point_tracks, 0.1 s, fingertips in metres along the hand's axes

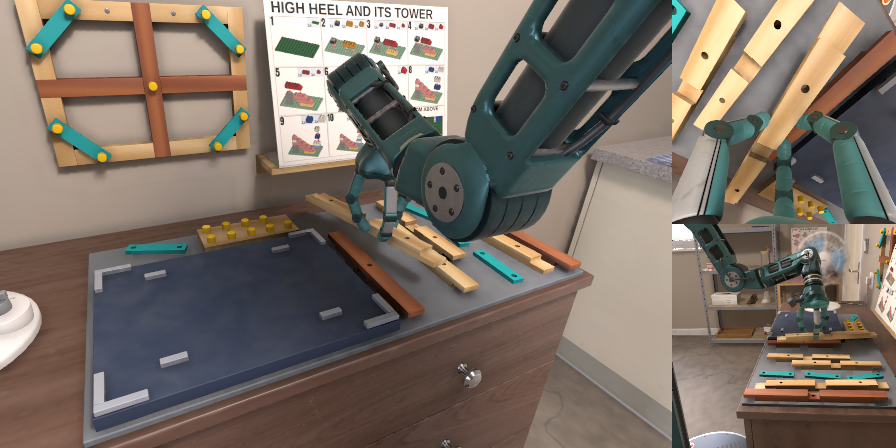R 74 4 706, -4 90 43, -79 24 -57, 33, tips 0 -27 154, 20 12 153, -21 12 154. Base. Camera 386, 3 -90 -44
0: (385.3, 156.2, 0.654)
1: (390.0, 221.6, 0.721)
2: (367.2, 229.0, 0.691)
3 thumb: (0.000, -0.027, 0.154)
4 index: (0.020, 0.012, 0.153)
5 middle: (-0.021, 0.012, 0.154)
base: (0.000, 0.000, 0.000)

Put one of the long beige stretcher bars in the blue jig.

0: (369.6, 152.7, 0.651)
1: (371.1, 219.5, 0.714)
2: (356.7, 225.9, 0.688)
3 thumb: (0.000, -0.005, 0.144)
4 index: (0.007, 0.003, 0.147)
5 middle: (-0.008, 0.004, 0.148)
